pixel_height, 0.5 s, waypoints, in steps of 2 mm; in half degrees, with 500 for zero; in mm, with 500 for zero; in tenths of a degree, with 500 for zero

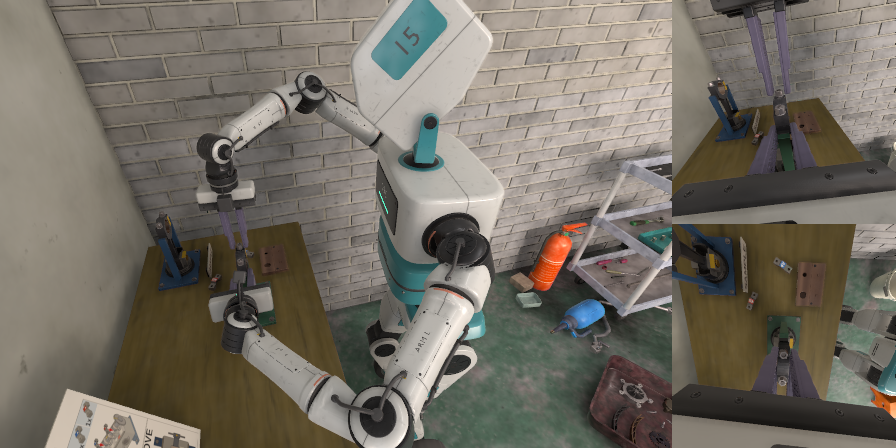R -267 575 682, 2 100 -5, 99 -1 15, 22. L -251 634 619, -23 35 91, 97 0 25, 23. Base. Camera 1648, -1 61 80, 100 2 0

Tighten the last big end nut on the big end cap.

R238241536498379506500 L243274507500500500477 B500500500
